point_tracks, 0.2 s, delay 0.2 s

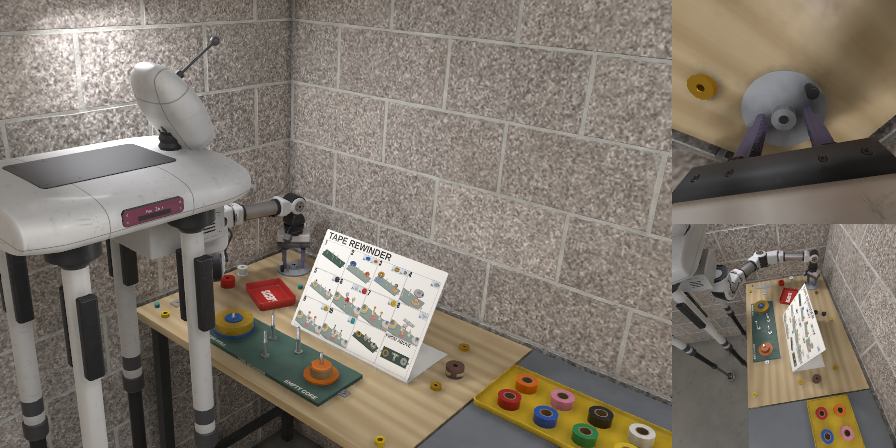R -147 140 2317, -3 93 36, -100 -1 -5, 50. Base. Camera 996, 3 -93 -36
0: (292.8, 231.4, 2.273)
1: (302.7, 263.6, 2.318)
2: (282.6, 263.5, 2.315)
base: (0.000, 0.000, 0.000)

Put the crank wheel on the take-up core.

0: (292.8, 230.4, 2.271)
1: (295.6, 262.5, 2.316)
2: (289.7, 262.5, 2.315)
